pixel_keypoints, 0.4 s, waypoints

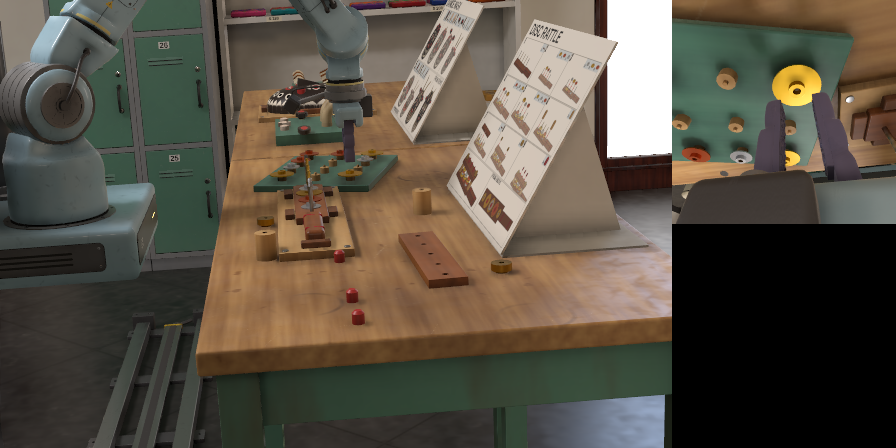R 22 -122 1889, 6 97 24, 6 24 -97, 21. Base. Camera 405, -6 -97 -25

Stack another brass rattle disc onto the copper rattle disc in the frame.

R508305501511406500513413503
